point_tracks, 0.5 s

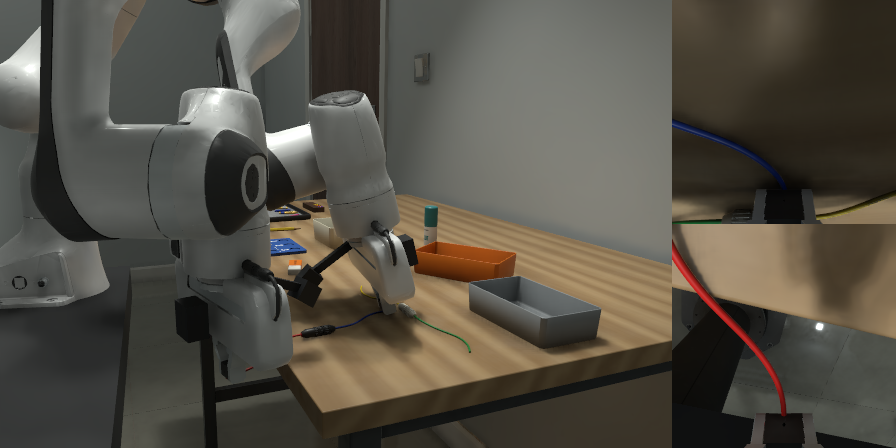R -110 152 594, 0 98 19, 58 15 -80, 0. L 69 107 765, 24 94 23, -20 -19 96, 0. Camera 1048, 0 -98 -19
0: (226.5, 256.3, 0.571)
1: (227.1, 362.6, 0.602)
2: (235.3, 369.3, 0.586)
10: (365.2, 218.6, 0.737)
11: (383.1, 299.1, 0.774)
12: (387.3, 303.8, 0.755)

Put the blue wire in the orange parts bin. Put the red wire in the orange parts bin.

0: (228.8, 211.4, 0.564)
1: (229.2, 321.3, 0.595)
2: (237.7, 327.0, 0.579)
10: (367.9, 183.4, 0.730)
11: (384.9, 266.4, 0.769)
12: (389.5, 270.3, 0.749)
